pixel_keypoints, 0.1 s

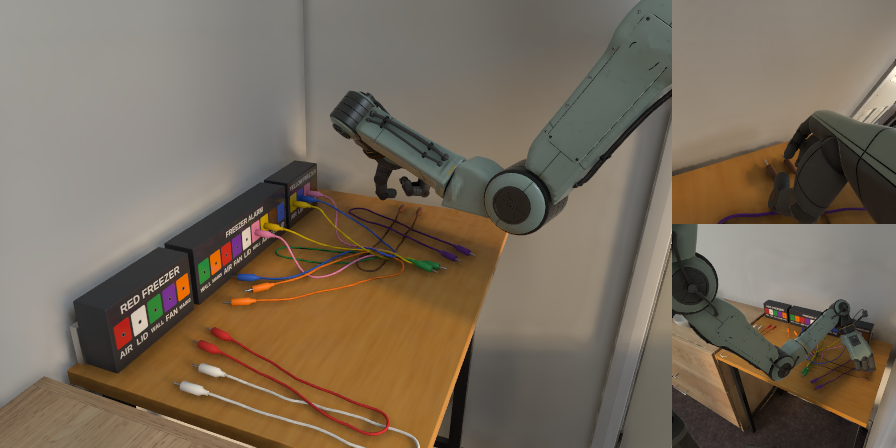R 141 -58 1226, -1 75 66, 95 -19 24, 12, tips 22 34 128, 23 79 131, 8 52 89, -13 48 80. Camera 494, 0 -91 -41

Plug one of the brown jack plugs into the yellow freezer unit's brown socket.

R570390501557461501571457501t500500500i500500500m500500499r500500500
